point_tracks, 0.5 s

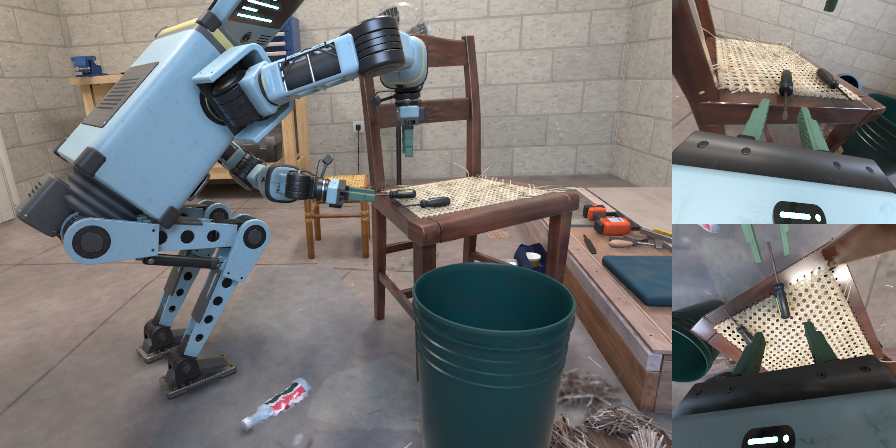R 195 -200 1250, 6 95 31, 4 -31 95, 55. L 98 -80 1296, 99 13 -2, -6 31 -95, 41. Camera 782, -5 -95 -30
0: (406.2, 104.2, 1.213)
1: (408.2, 151.9, 1.215)
2: (405.2, 147.4, 1.286)
10: (327.4, 189.3, 1.298)
11: (369.7, 197.4, 1.267)
12: (369.4, 192.0, 1.325)

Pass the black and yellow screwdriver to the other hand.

0: (406.2, 104.2, 1.213)
1: (408.2, 151.8, 1.215)
2: (405.2, 147.4, 1.286)
10: (335.4, 190.4, 1.298)
11: (377.7, 196.7, 1.285)
12: (377.5, 194.9, 1.305)
